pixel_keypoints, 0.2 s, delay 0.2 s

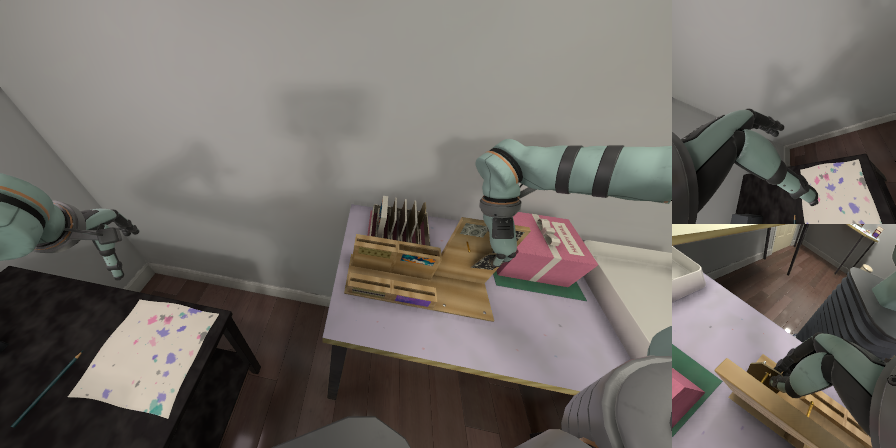R 345 67 544, 29 48 83, -15 88 -45, 0, tips 13 33 104, 18 43 105, 4 43 105. L -367 46 440, -4 70 72, 31 69 -65, 81, tips 13 10 103, 18 -89 104, 3 -89 105. Base. Camera 578, 4 -69 -72

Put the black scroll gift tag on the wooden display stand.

R674518500657537509657551514t502509497i499494498m500497498 L243459499
